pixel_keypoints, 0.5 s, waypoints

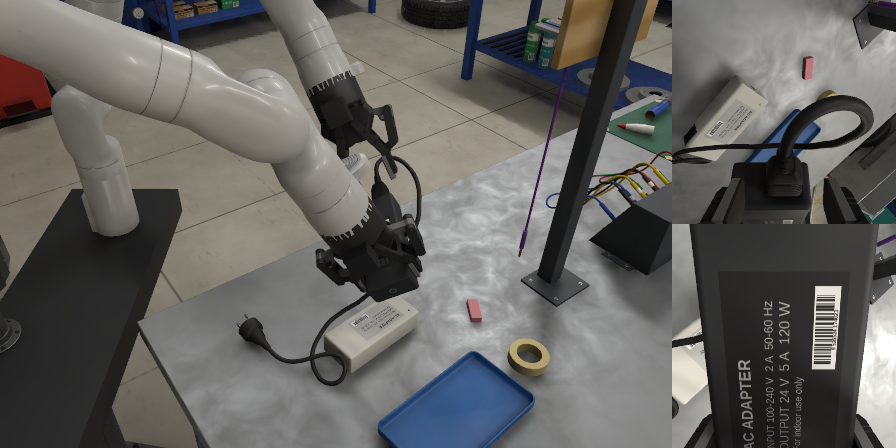R 71 68 798, 45 57 69, 89 -36 -29, 64. L 52 -77 883, 42 89 15, 88 -37 -29, 51. Camera 730, 0 -79 -61

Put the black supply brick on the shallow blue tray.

R513497497527574504575569492 L465245526535318521482371531
